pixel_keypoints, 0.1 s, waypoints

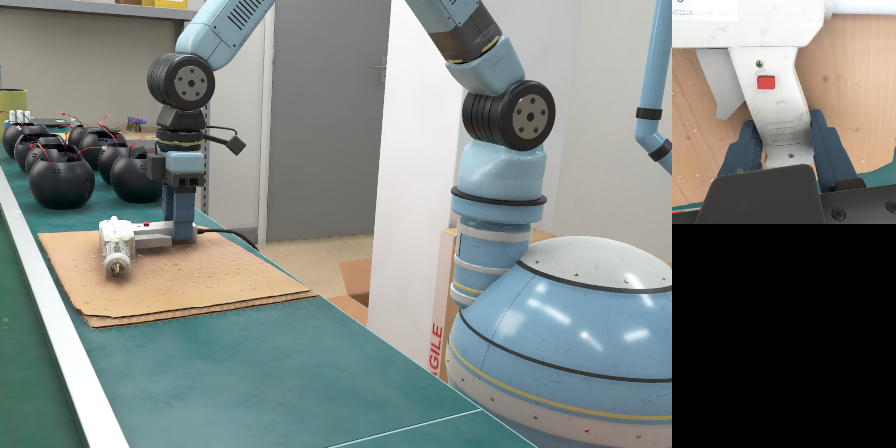R -246 6 1093, -7 97 23, -49 -23 84, 43. Camera 316, 6 -97 -24

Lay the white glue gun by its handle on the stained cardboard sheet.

R344389500347509503337498496
